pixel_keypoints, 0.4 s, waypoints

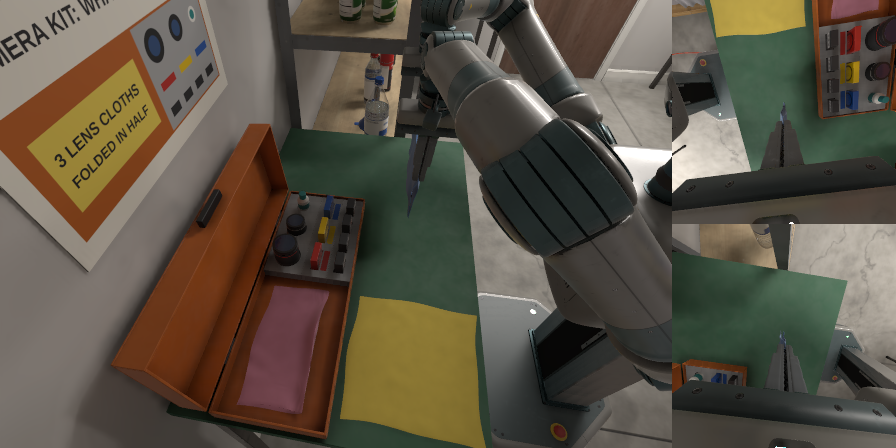R 217 -273 899, 1 66 75, 99 12 -12, 3. L 182 -110 764, 1 62 79, -99 -13 11, 2. Base. Camera 1503, -2 -65 -76

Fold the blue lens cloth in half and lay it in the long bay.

R586297421570367429582369429 L585394405566461417580463416 B500500500
